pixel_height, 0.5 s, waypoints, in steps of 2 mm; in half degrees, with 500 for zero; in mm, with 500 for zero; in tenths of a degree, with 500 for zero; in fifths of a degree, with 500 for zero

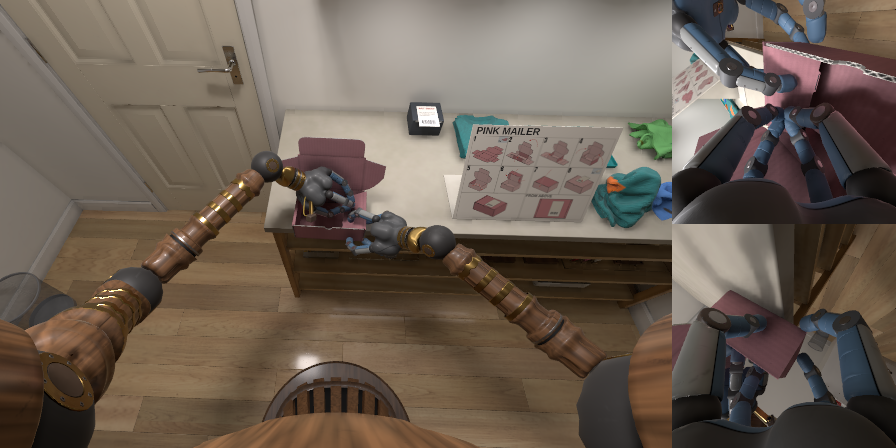R 74 826 487, -59 64 49, -64 0 -77, 70, tips 0 -46 178, 44 0 179, 0 44 178, -47 1 179. L 38 782 563, 77 63 4, -41 55 -73, 4, tips 0 13 178, 10 0 179, -1 -11 179, -12 2 180. Base. Head 0 58. Camera 1678, 0 85 53, 100 0 0

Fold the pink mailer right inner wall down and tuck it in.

R369225447498500502476t500507498i490500497m500490497r513499496 L347202448500500500496t500496498i494501497m501506497r507499496 B500500500
